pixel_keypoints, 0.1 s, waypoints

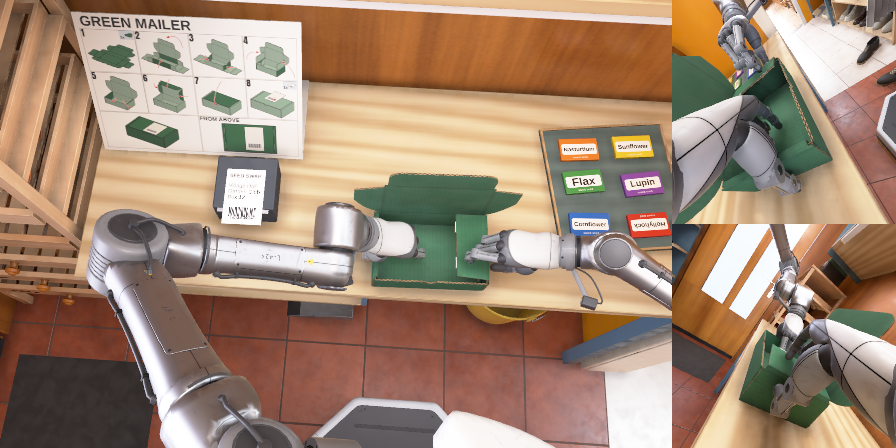R 274 76 1221, -54 21 82, -83 -29 -47, 28, tips 15 20 122, 17 81 123, 7 47 80, -11 44 72. L 110 66 1278, -1 26 97, -100 8 -3, 58, tips 10 -1 134, 16 -104 134, 7 -47 79, -11 -43 70. Base. Camera 1246, -1 -33 -94

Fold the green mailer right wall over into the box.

R691541501654563503633554502t500500500i500501500m500500500r499500500 L560528508535551506570548508t500500500i500504501m500500499r500500499 B500500500
